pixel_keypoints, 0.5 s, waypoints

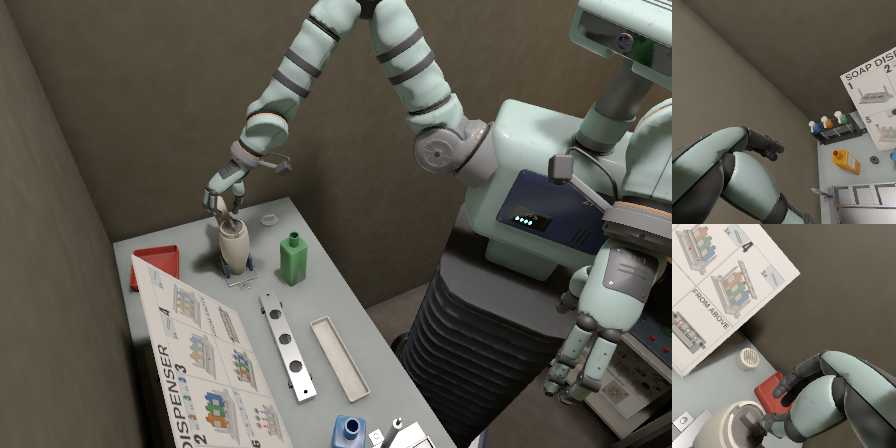R -224 -26 818, -10 72 69, -86 29 -42, 18, tips 13 24 105, 18 54 105, 3 55 106. L 217 116 383, -9 72 69, 43 -60 68, 81, tips 13 10 103, 18 -89 104, 3 -89 105. Base. Camera 767, 9 -72 -69

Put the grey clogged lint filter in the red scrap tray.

R389407507401475505386481509t500500500i500499500m500500499 L795560499722621499717748499 B500500501
